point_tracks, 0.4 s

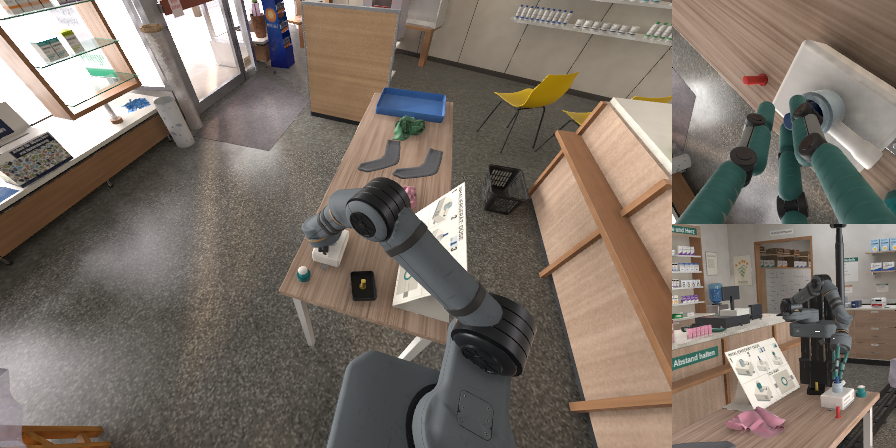R -18 16 932, 8 0 100, 81 58 -6, 18. Base. Camera 865, 0 -64 -77
0: (326.5, 227.8, 0.812)
1: (326.0, 224.3, 0.933)
2: (334.2, 230.2, 0.931)
base: (0.000, 0.000, 0.000)

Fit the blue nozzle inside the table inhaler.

0: (326.6, 229.8, 0.820)
1: (327.1, 226.8, 0.940)
2: (333.1, 231.2, 0.938)
